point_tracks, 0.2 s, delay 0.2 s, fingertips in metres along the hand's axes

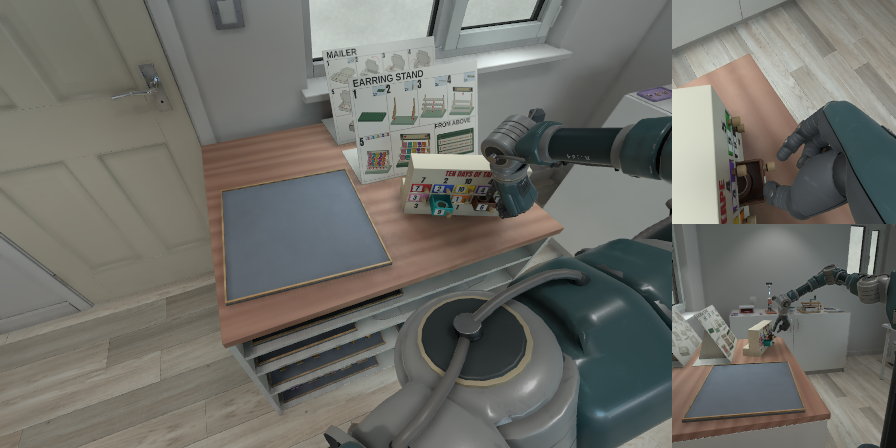R 389 -57 712, -5 18 98, 78 62 -7, 13, tips 15 27 125, 16 66 126, 7 43 74, -10 40 66, -22 39 59. Base. Head -50 48. Camera 1422, 0 -67 -74
0: (531.9, 183.8, 0.594)
1: (491.2, 194.9, 0.713)
2: (502.3, 203.3, 0.711)
3 thumb: (0.015, 0.027, 0.125)
4 index: (0.016, 0.066, 0.126)
5 middle: (0.007, 0.043, 0.074)
6 ring: (-0.010, 0.040, 0.066)
7 little: (-0.022, 0.039, 0.059)
base: (0.000, 0.000, 0.000)
head: (-0.872, 0.833)

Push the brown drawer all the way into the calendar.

0: (527.6, 191.9, 0.602)
1: (489.8, 202.4, 0.721)
2: (502.8, 207.4, 0.719)
6 ring: (-0.009, 0.040, 0.066)
7 little: (-0.021, 0.039, 0.060)
